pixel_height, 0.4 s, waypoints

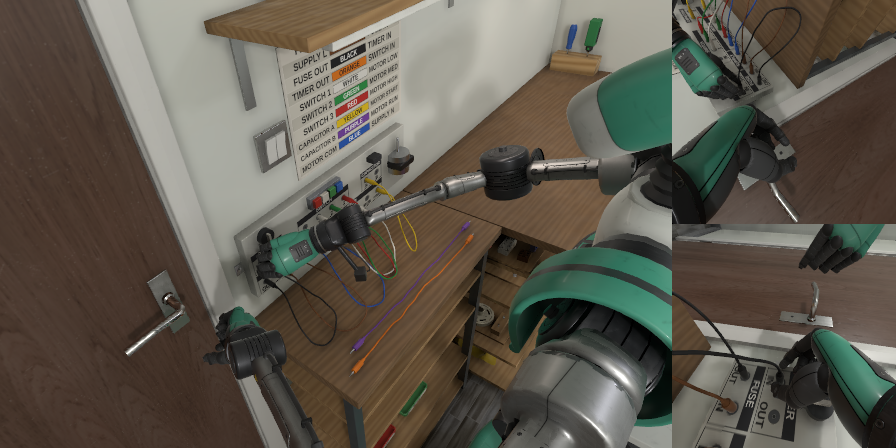R -210 660 690, -68 56 48, -64 -13 -76, 11, tips 15 29 124, 15 66 126, 6 44 75, -10 40 66, -21 39 60. L -275 647 469, -84 52 15, -35 -32 -88, 8, tips 15 -30 125, 16 -63 126, 6 -43 74, -10 -40 66, -22 -39 60. Base. Camera 831, -6 63 78, 100 9 0

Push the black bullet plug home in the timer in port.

R267265171501499500493t500505500i500495500m500500500r500500499l499500500 L215350184500500500499t501501500i500499500m500500500r500500500l500500500 B500500500
